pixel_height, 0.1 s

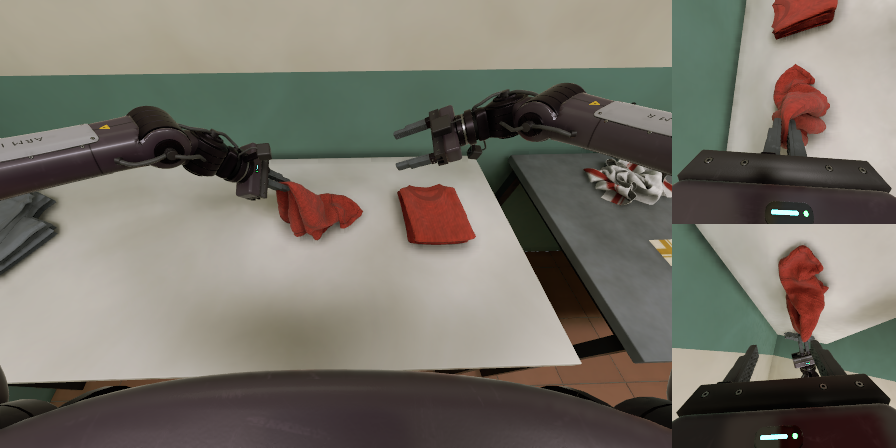R 150 382 483, -85 51 16, -1 28 -96, 75. L -129 458 445, 53 77 37, -1 44 -90, 8. Base. Head 0 54. Camera 637, 0 82 58, 100 0 0

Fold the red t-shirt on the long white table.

R400149256 L275195153501501498500 E500499
